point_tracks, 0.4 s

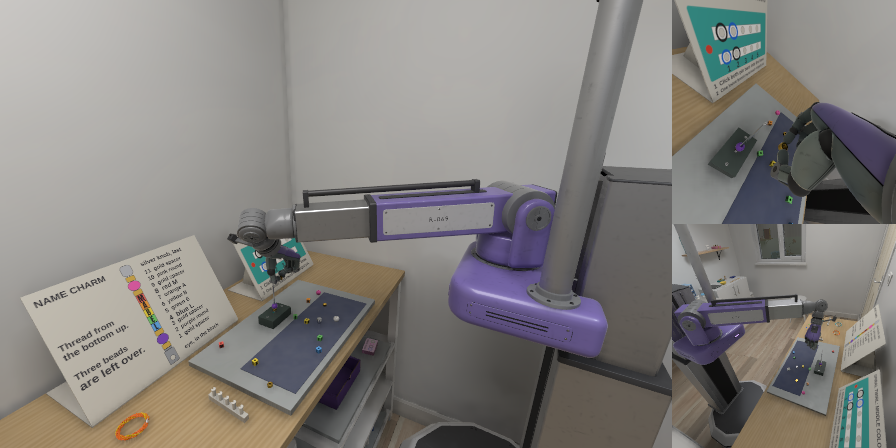R -157 163 911, 0 95 30, 47 -27 84, 0, tips 17 35 104, 19 61 104, 6 35 84, -8 31 76, -18 32 68. Camera 1398, 0 -95 -30
0: (278.1, 240.7, 0.875)
1: (278.3, 281.3, 0.902)
2: (282.6, 278.4, 0.919)
3: (0.017, 0.035, 0.104)
4: (0.019, 0.061, 0.104)
5: (0.006, 0.035, 0.084)
6: (-0.008, 0.031, 0.076)
7: (-0.018, 0.032, 0.068)

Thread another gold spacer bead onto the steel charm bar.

0: (270.2, 229.1, 0.893)
1: (270.8, 269.3, 0.921)
2: (275.1, 266.6, 0.938)
3: (0.017, 0.036, 0.104)
4: (0.019, 0.060, 0.103)
6: (-0.009, 0.030, 0.075)
7: (-0.017, 0.032, 0.068)
